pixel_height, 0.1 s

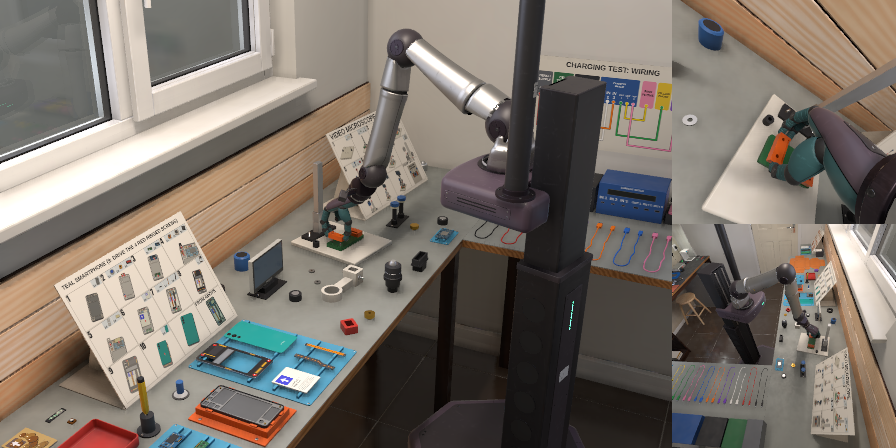R -5 994 2100, 0 100 0, -80 0 60, 45, tips 15 16 124, 24 76 125, 6 76 125, -10 43 56, -22 42 51. Base. Camera 1053, 0 42 91, 100 1 0

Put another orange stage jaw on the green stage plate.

R336234054500501500485t502521496i499489498m500490498r500499500l500500500
